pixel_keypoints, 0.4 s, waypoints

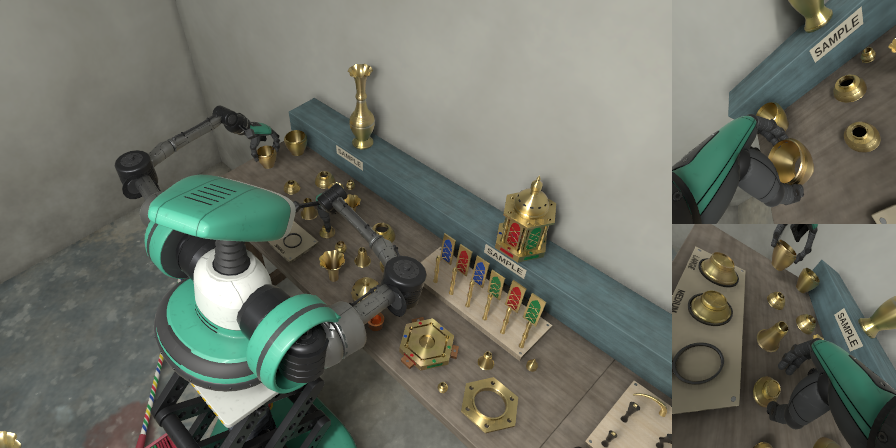R -30 -8 1603, 7 68 73, -20 -71 68, 48, tips 15 15 124, 23 78 125, 6 78 125, -10 40 66, -21 39 59. L -237 -242 1780, 7 69 72, -75 51 -41, 61, tips 15 -7 124, 24 -84 125, 6 -84 125, -10 -42 56, -22 -41 51. Base. Camera 1208, -7 -68 -73

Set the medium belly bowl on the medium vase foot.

R486452500491504502487485498t500500500i500500500m500500499r500500500l500500500 L424383428420429440441423425t501486499i499507500m500507499r500500500l500500500 B500500500
